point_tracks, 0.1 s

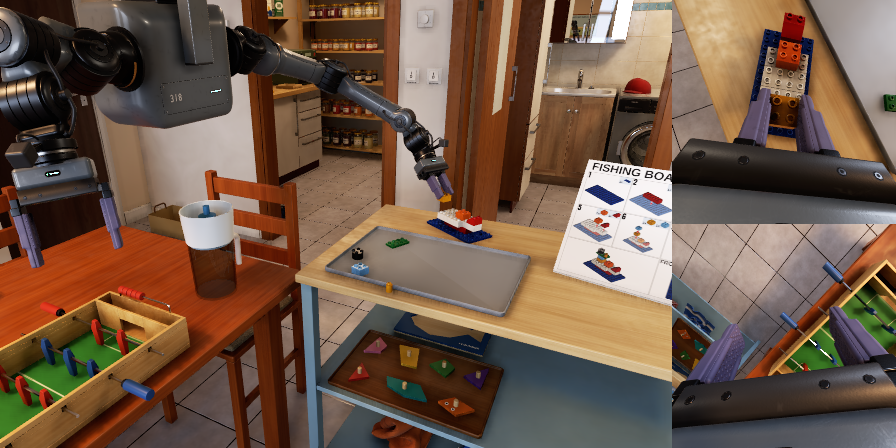R -366 35 678, 20 97 13, -92 23 -32, 94. L 343 -97 1515, 37 87 -32, -87 20 -45, 30. Base. Camera 591, -2 -92 -38
0: (53.2, 164.4, 0.662)
1: (119.4, 238.2, 0.696)
2: (31.7, 258.2, 0.660)
10: (427.0, 160.9, 1.553)
11: (437.2, 193.7, 1.503)
12: (449.4, 190.9, 1.526)
base: (0.000, 0.000, 0.000)

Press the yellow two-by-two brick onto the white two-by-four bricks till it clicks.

0: (53.2, 164.3, 0.662)
1: (119.4, 238.2, 0.696)
2: (31.7, 258.1, 0.660)
10: (431.2, 162.8, 1.538)
11: (445.1, 195.2, 1.494)
12: (450.1, 194.1, 1.503)
